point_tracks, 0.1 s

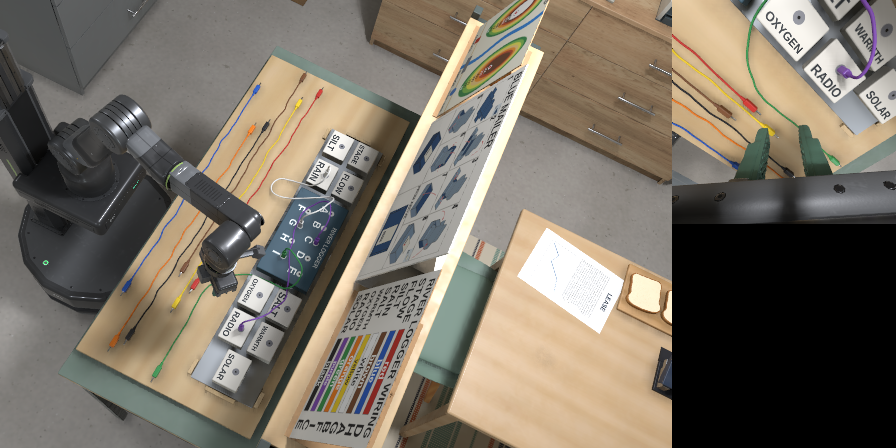R -288 142 1534, -27 44 86, 43 85 -30, 30. Base. Camera 1667, 16 -40 -90
0: (218.6, 263.8, 1.431)
1: (209.1, 274.0, 1.542)
2: (216.9, 292.6, 1.527)
base: (0.000, 0.000, 0.000)

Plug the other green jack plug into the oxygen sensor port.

0: (216.8, 270.0, 1.436)
1: (198.9, 284.9, 1.534)
2: (209.5, 302.2, 1.521)
